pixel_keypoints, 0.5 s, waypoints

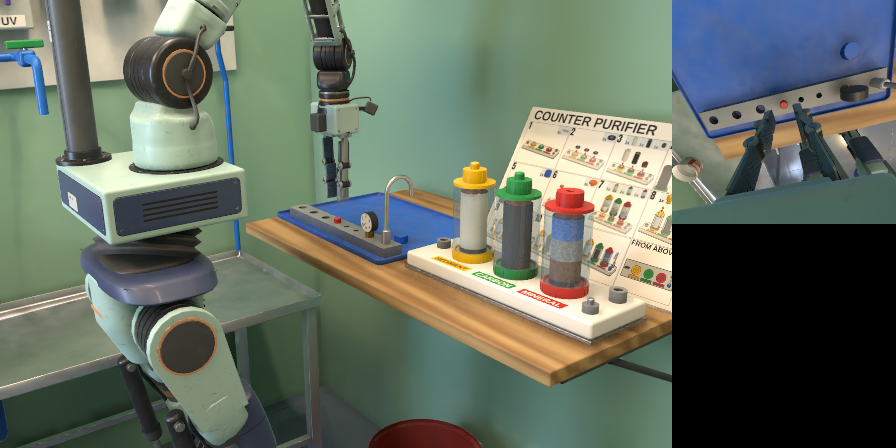R 2 -74 1541, 3 96 28, 55 22 -81, 32. Base. Camera 479, -3 -96 -29

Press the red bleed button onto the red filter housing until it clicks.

R498373502493452503507460503 B500500500
